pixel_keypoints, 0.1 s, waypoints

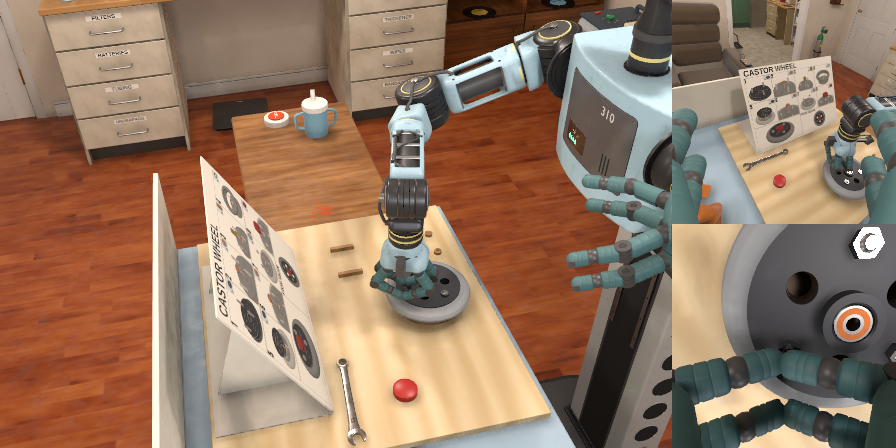R 126 131 1255, 4 78 62, 97 13 -23, 0, tips 19 -7 109, 19 5 106, -19 6 108, -19 -6 108. L 288 7 775, -87 1 49, 36 -67 65, 112, tips 19 66 131, 19 -66 131, -19 -66 131, -19 66 131. Base. Camera 942, -4 -79 -62

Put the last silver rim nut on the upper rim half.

R563527505558597508566605502t500501500i500501502m500499500r500500499 L863507500756453500743570500 B500500501
